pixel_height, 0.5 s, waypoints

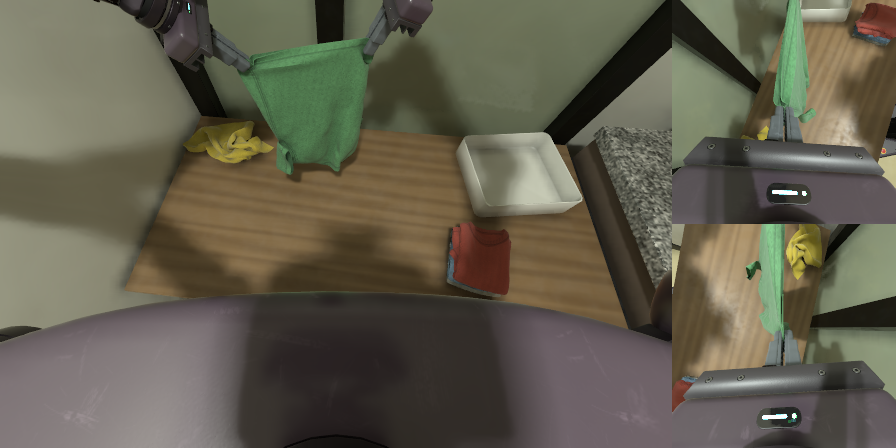R 63 306 513, -42 90 13, -18 -22 96, 3. L -169 309 470, 54 79 30, 18 24 -95, 2. Base. Head 0 64. Camera 722, 0 90 43, 100 0 0

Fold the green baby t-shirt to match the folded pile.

R357036415510491505499 L229057413511492503498 B500500500
